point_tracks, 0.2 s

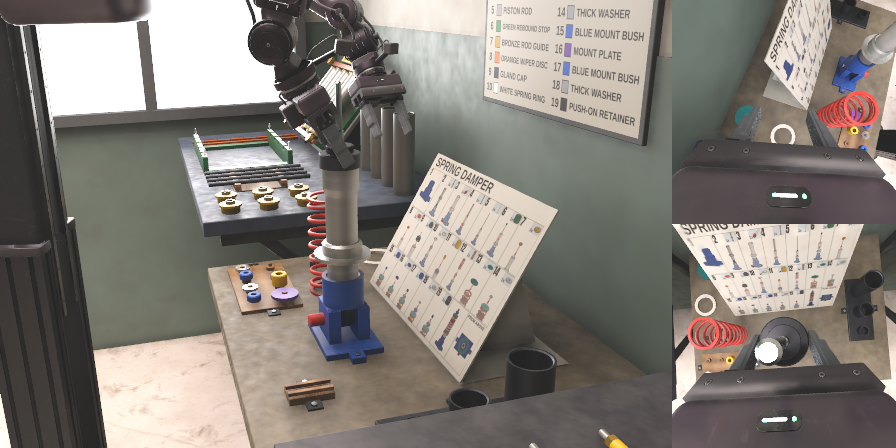R 5 -112 1119, 47 79 39, 27 30 -92, 67. L 118 -197 1465, 32 92 -23, -86 18 -48, 66. Base. Camera 575, -3 -95 -31
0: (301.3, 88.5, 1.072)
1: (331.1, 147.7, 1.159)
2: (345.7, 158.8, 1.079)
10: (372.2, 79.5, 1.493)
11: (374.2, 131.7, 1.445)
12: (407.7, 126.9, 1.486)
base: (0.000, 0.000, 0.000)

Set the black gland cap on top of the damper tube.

0: (300.9, 92.3, 1.074)
1: (331.6, 151.7, 1.156)
2: (344.1, 161.6, 1.087)
10: (372.2, 79.5, 1.493)
11: (374.1, 131.7, 1.445)
12: (407.7, 126.9, 1.486)
